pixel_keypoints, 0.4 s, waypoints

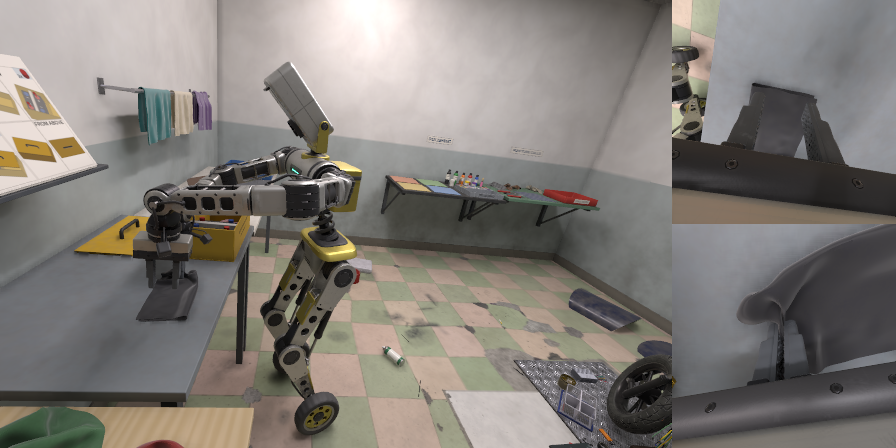R -498 161 985, -12 95 29, 18 30 -94, 4. L -409 139 730, -20 92 34, -95 -10 -29, 39. Base. Camera 1400, 13 -93 -35

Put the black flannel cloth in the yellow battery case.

R342505476345556478344560487 L329518500 B500500500
